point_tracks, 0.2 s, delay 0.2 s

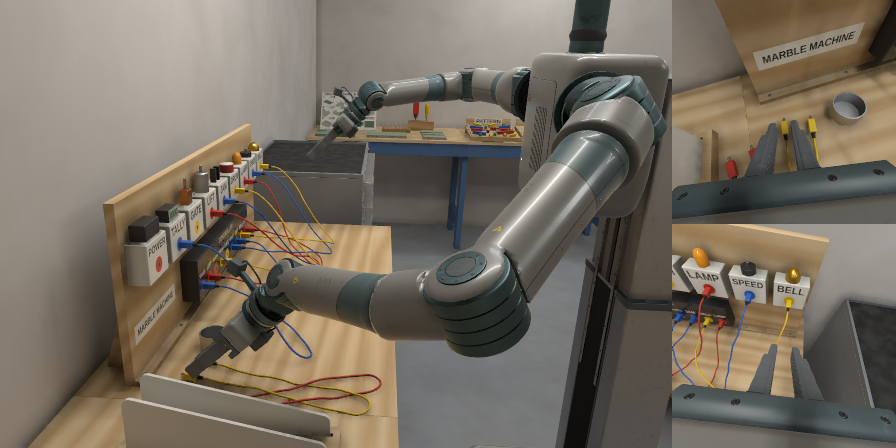R -74 -218 1689, -71 64 28, 9 -32 94, 24. L -247 253 969, -69 60 40, 27 -30 91, 24. Base. Camera 583, 1 -95 -31
0: (338.7, 127.0, 1.655)
1: (310.5, 154.9, 1.668)
2: (312.3, 152.2, 1.709)
10: (238.9, 328.6, 0.921)
11: (203.8, 357.0, 0.989)
12: (191.6, 370.1, 0.949)
base: (0.000, 0.000, 0.000)

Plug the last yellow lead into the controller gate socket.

10: (235.3, 337.7, 0.929)
11: (200.8, 365.1, 0.997)
12: (188.5, 378.4, 0.958)
